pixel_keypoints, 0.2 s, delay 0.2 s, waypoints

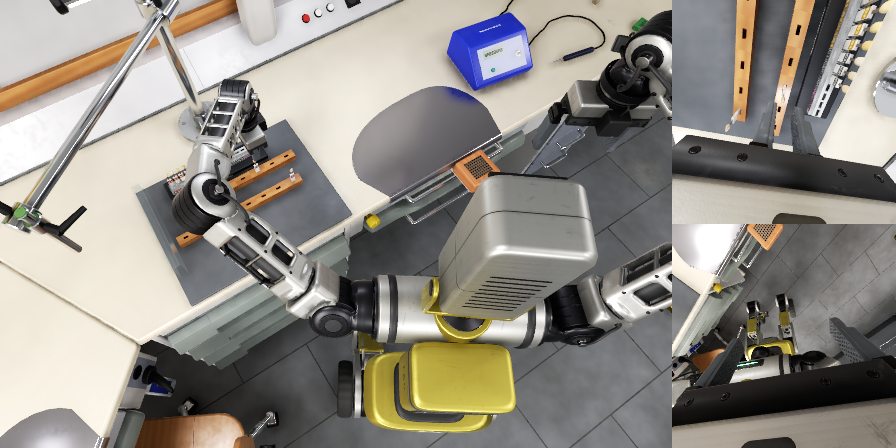R 399 -137 723, 0 40 92, 100 3 -1, 110. L -206 -180 1081, -1 40 91, -53 -78 34, 20. Base. Camera 1033, 0 -40 -92

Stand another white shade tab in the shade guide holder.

R779304501 L408350505414385504421401504 B500500500
